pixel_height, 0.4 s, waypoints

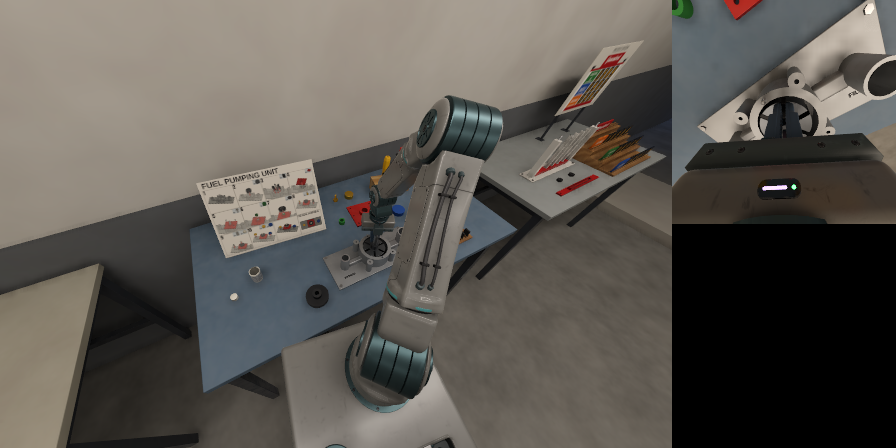R 147 686 529, 0 100 0, 100 0 -5, 5. Base. Camera 758, 0 75 66, 100 0 0

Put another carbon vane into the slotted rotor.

R373238072500500500518
